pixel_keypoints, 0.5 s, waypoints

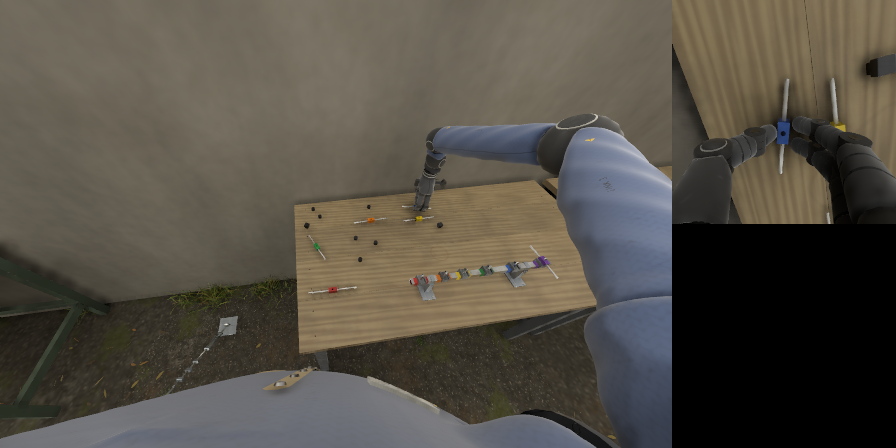R 408 -96 1114, 1 64 77, -10 76 -64, 18, tips 0 -21 177, 15 20 178, -15 20 178. Base. Camera 826, 0 -64 -77

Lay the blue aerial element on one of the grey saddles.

R587443502580469497581473507t500507498i500495500m500495500 B500500500
